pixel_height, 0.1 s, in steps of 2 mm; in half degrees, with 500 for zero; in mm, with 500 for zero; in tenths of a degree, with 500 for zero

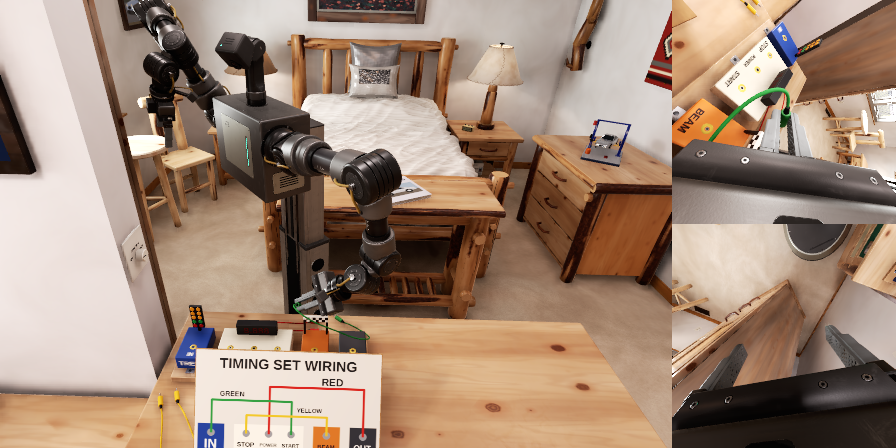R -532 414 1253, -21 96 19, 47 27 -84, 110. L -83 770 868, -78 59 21, -27 -61 74, 12. Base. Camera 1796, 1 51 86, 100 -2 0

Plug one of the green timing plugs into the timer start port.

R163132691 L291311509472523515488 B500500500
